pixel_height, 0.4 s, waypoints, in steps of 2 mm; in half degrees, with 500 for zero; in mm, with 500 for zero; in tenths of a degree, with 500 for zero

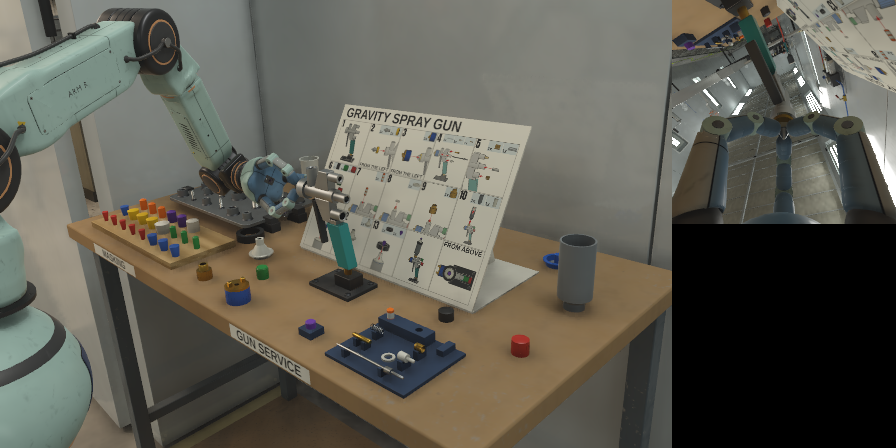R -85 322 1054, 68 -6 -73, 40 -81 43, 10, tips 0 -13 131, 11 6 132, -11 6 132. Base. Camera 1268, -2 35 94, 100 7 0

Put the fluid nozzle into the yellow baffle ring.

R301186473564499429498t500499500i501500500m499500500 B500500500
